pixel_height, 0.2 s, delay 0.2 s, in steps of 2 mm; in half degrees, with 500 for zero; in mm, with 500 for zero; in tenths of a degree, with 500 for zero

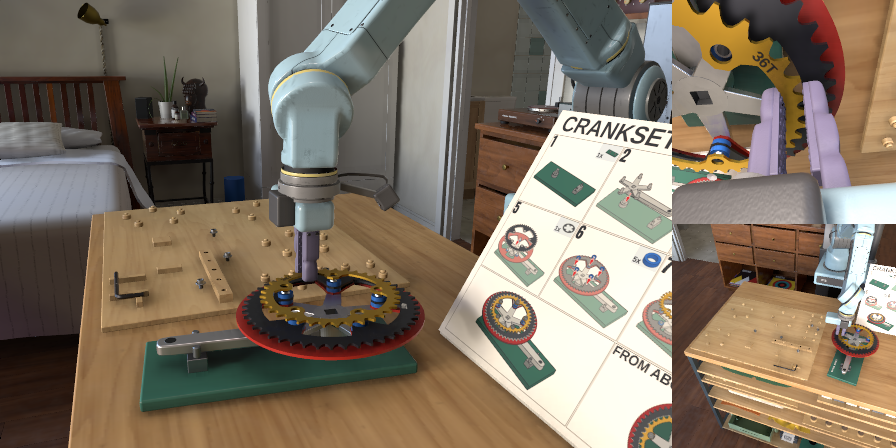R -31 242 622, -2 100 0, -41 -1 91, 12. Base. Camera 1156, 0 29 96, 100 -1 0

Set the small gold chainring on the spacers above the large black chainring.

R307271455500500500488 B500500500
